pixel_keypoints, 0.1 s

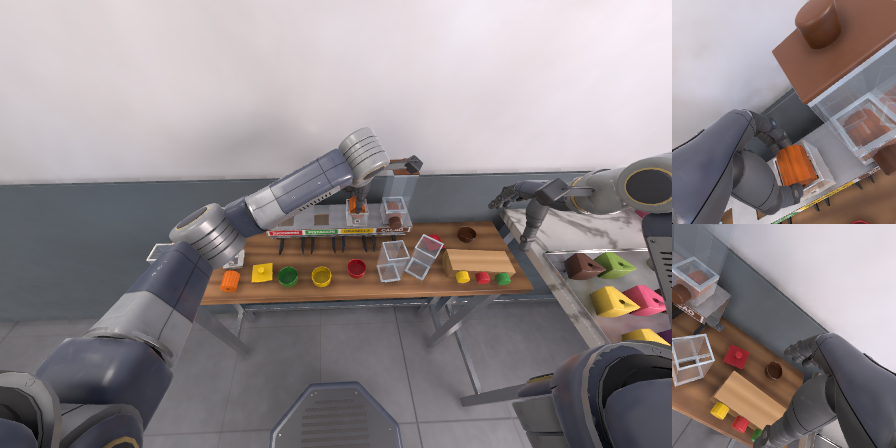R 370 -1 496, 0 66 76, -4 -75 65, 96, tips 15 -12 123, 21 106 124, 4 106 125, -13 107 122, -28 104 102. L 56 -60 616, -1 67 74, 4 74 -67, 41, tips 15 -18 124, 23 -74 125, 6 -74 126, -10 -43 56, -22 -42 51. Base. Camera 1419, 0 -65 -76

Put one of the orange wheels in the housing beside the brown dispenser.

R709431500686531500657470500 L524407502521475509519456495t500498499i500501500m500501500r500500500l501501501 B500500500
